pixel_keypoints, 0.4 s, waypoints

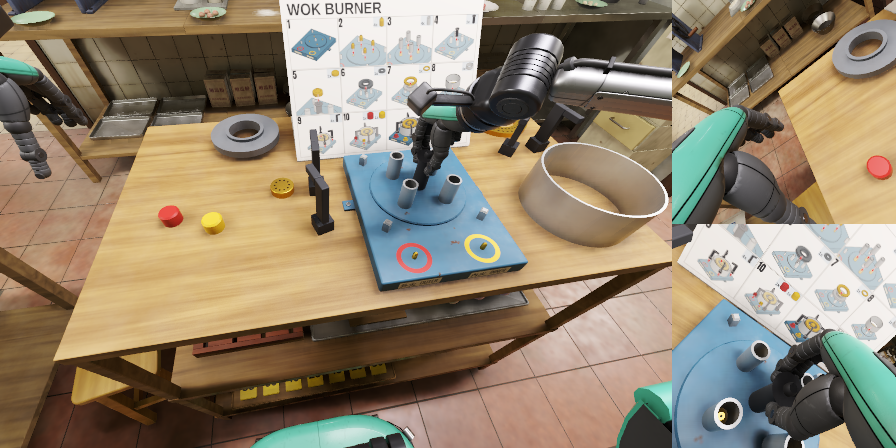R 161 -112 517, -3 62 79, -17 -78 60, 20, tips 15 28 124, 24 62 126, 6 64 125, -10 43 56, -22 42 51. L -380 -114 397, -2 63 78, 18 77 -61, 96, tips 15 12 123, 21 -106 124, 4 -106 125, -13 -107 122, -28 -104 102. Base. Head -10 42. Camera 425, 3 -63 -78

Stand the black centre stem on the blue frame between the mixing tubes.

R609316510590417517585403500t501515496i498490496m501495497r500500500l500501500 L146231499 B500500500
